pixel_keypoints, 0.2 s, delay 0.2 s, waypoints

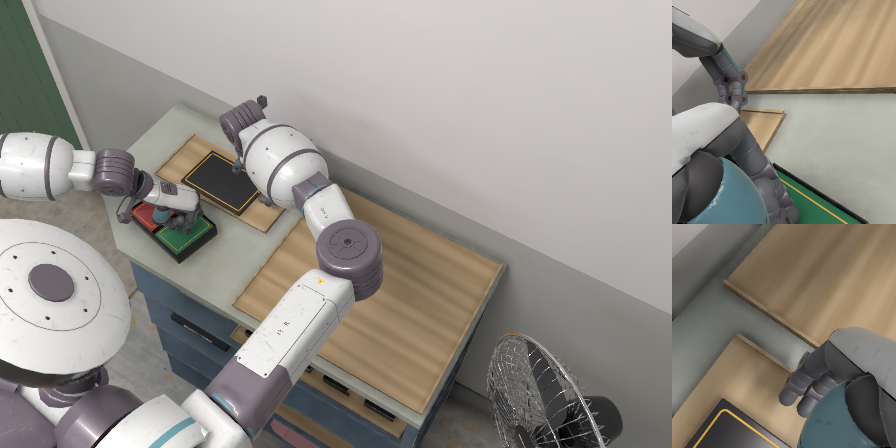R -207 -105 1683, -47 24 85, 74 64 22, 76, tips 22 10 153, 30 106 155, 6 106 154. L -367 9 1639, -3 58 81, -95 23 -20, 0, tips 30 -54 100, 26 -59 153, 8 -54 93. Base. Camera 2267, 3 -58 -81

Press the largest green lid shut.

R435412501403418502430452501i500500499m500500500 L340461504344506503352503504t500499499i499497501m501500500 B500500500
